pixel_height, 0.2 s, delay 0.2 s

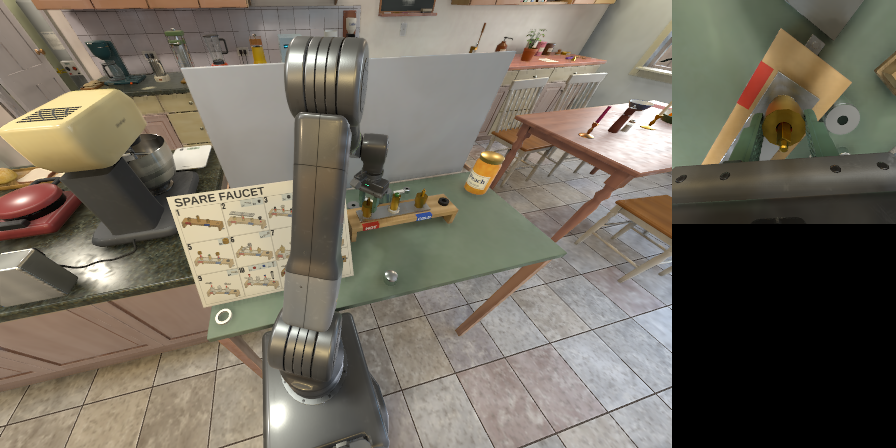R 116 537 614, 0 100 0, -80 0 60, 41. Base. Head -14 46. Camera 662, 0 72 70, 100 0 0

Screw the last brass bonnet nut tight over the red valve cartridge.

R367205125501501500510 B500500500
